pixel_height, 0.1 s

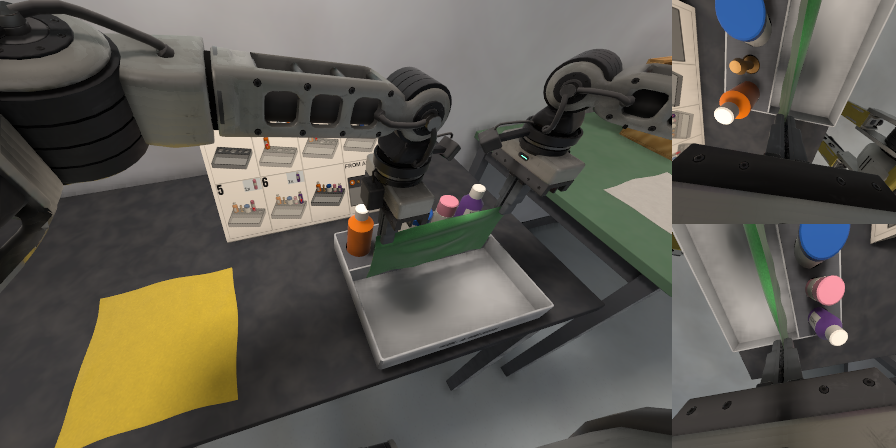R 303 334 355, 1 100 0, -28 0 96, 3. L 81 334 288, 0 100 -1, 28 -1 -96, 2. Base. Camera 512, 0 73 68, 100 0 0

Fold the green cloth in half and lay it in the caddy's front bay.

R497218144500500500503 L383246142500500500498 B500500500
